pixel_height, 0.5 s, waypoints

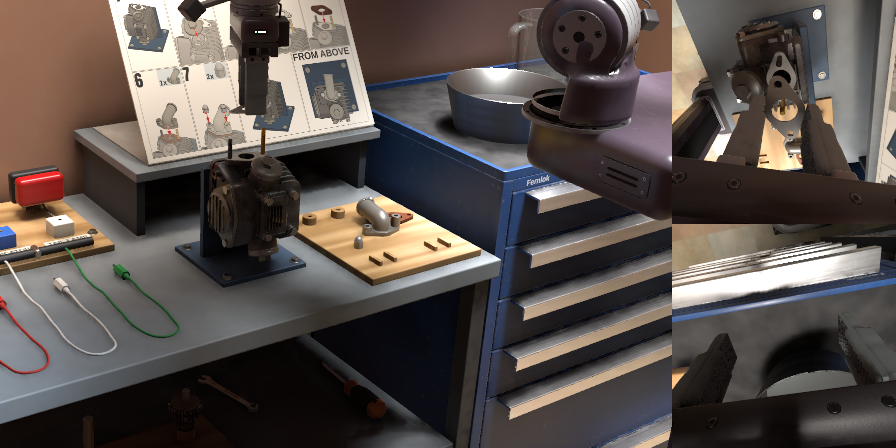R 441 481 1701, 0 100 0, -80 0 -59, 94. L -87 459 1468, 1 100 0, -25 1 97, 35. Base. Camera 703, 2 40 92, 100 -6 0

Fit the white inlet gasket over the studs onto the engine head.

R597089222 L245115224500500501495 B500500500
